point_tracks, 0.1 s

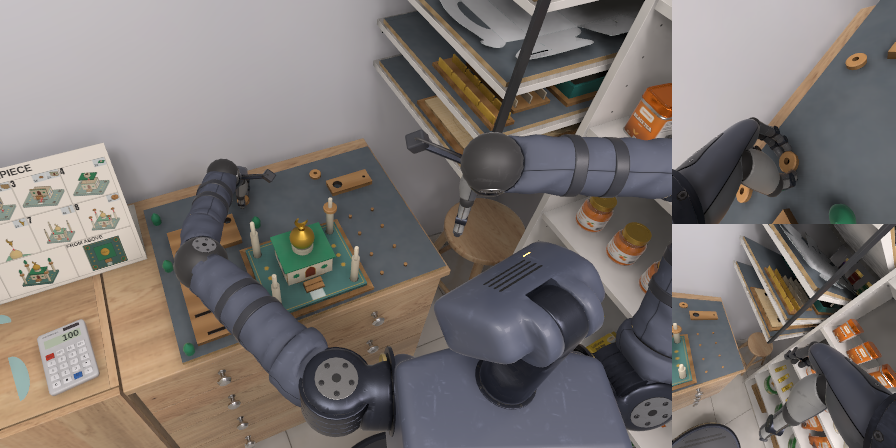R 219 -32 833, -2 61 79, 47 -69 55, 96, tips 15 -12 123, 21 106 124, 4 106 125, -13 107 122, -28 104 102. L -250 -69 1375, -2 63 77, 5 77 -63, 28, tips 15 -25 125, 24 -69 126, 6 -68 125, -10 -40 66, -22 -39 60. Base. Camera 1077, 2 -61 -79
0: (489.0, 149.6, 0.738)
1: (457.8, 227.9, 0.801)
2: (481.1, 179.9, 0.864)
3: (0.015, -0.012, 0.123)
4: (0.021, 0.106, 0.124)
5: (0.004, 0.106, 0.125)
6: (-0.013, 0.107, 0.122)
7: (-0.028, 0.104, 0.102)
10: (236.1, 165.1, 1.282)
11: (241.4, 204.0, 1.360)
12: (242.5, 190.8, 1.390)
13: (0.015, -0.025, 0.125)
14: (0.024, -0.069, 0.126)
15: (0.006, -0.068, 0.125)
16: (-0.010, -0.040, 0.066)
17: (-0.022, -0.039, 0.060)
base: (0.000, 0.000, 0.000)

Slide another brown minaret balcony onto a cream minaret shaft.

0: (488.9, 149.6, 0.738)
1: (457.7, 227.9, 0.801)
2: (481.1, 179.9, 0.864)
10: (236.0, 165.0, 1.282)
11: (241.5, 201.7, 1.365)
12: (242.2, 193.0, 1.385)
13: (0.015, -0.029, 0.124)
14: (0.024, -0.067, 0.125)
15: (0.006, -0.067, 0.125)
17: (-0.021, -0.039, 0.060)
